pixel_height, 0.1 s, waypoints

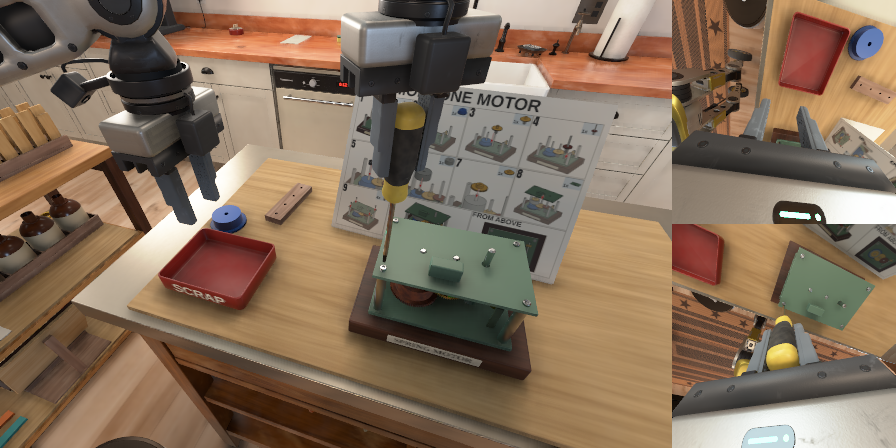R 63 155 277, 0 100 0, 96 0 30, 29. L -170 233 309, 0 100 0, 30 0 96, 38. Base. Head 18 41. Camera 456, 0 66 75, 100 0 0

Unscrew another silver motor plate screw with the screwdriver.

R401148305500571500490 L197201223 B500500500 E501498
